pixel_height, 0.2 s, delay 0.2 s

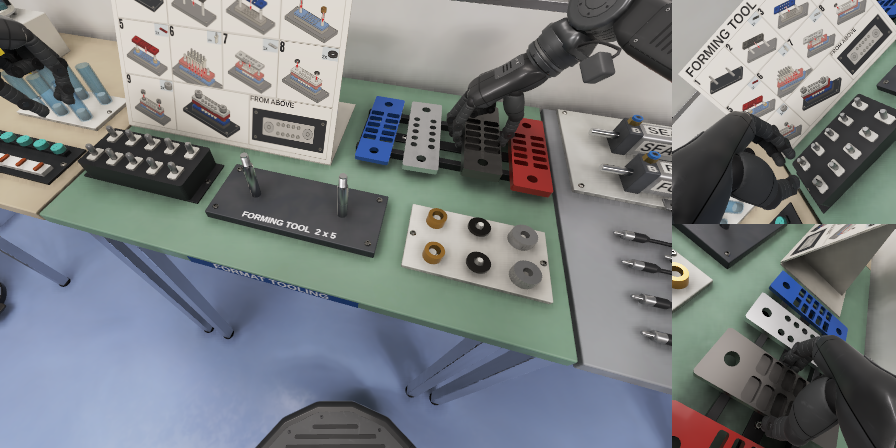R 258 362 444, 13 99 -4, -96 13 26, 54, tips 15 12 125, 24 81 126, 6 81 125, -10 41 57, -21 40 52. L -400 253 391, 4 100 6, -52 7 -85, 18, tips 15 -31 124, 24 -64 126, 6 -63 125, -10 -40 66, -21 -39 60. Camera 396, 0 82 58, 100 0 0

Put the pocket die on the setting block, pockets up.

R481134041500500500485t502531493i499483498m500484496r500500500l500500500 L049099143500500500501t500500500i500500500m500500500r500500500l500500500
